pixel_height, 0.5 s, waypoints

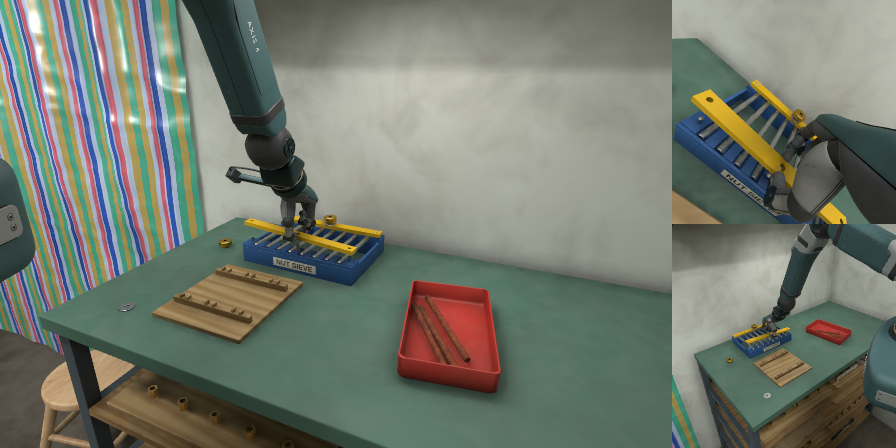R -72 324 766, -3 100 1, 46 0 89, 9, tips 18 29 108, 19 62 108, 6 45 62. Base. Camera 393, 0 36 93, 100 0 0

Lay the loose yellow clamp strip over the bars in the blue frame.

R299239065501500500491t500520488i503482488m500500500
